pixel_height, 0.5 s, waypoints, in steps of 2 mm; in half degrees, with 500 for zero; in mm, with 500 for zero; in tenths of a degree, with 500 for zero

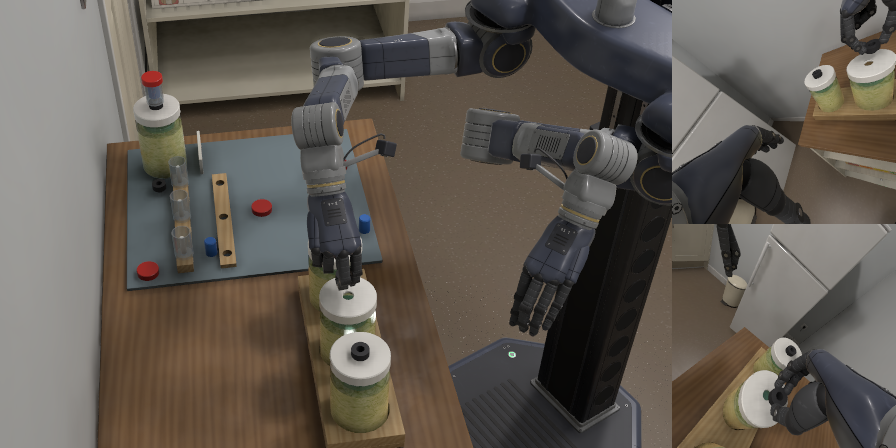R 10 1085 1074, 0 100 0, 22 0 -97, 19, tips 15 27 124, 24 61 125, 6 60 125, -10 43 56, -22 42 51. L 302 1074 1011, 0 100 0, 61 0 79, 96, tips 15 12 123, 21 -106 124, 4 -106 125, -13 -107 122, -28 -104 102. Base. Camera 2158, 0 67 74, 100 0 0

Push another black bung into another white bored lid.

R347280531500498500486t503520494i498487495m500495498r500500500l500500500 L536297542 B500500500
